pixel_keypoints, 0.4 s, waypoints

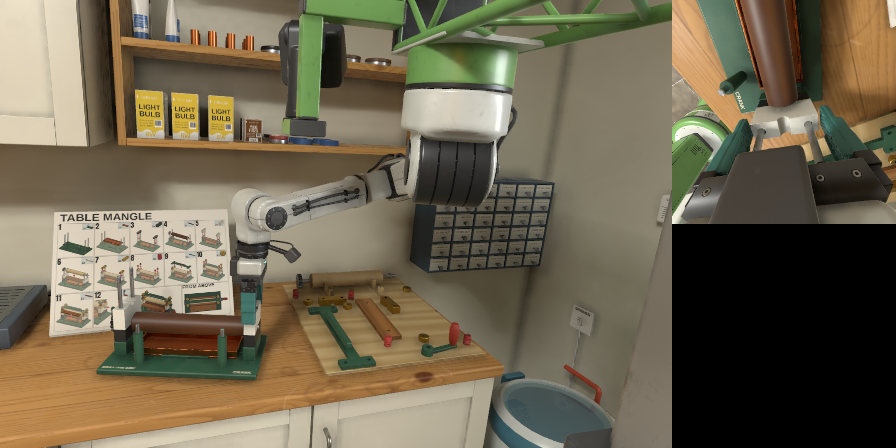R -183 184 920, -6 97 23, -3 -23 97, 89. Base. Camera 1423, 6 -97 -23

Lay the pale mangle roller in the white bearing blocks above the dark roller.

R421478486416573483424546491 B500500500
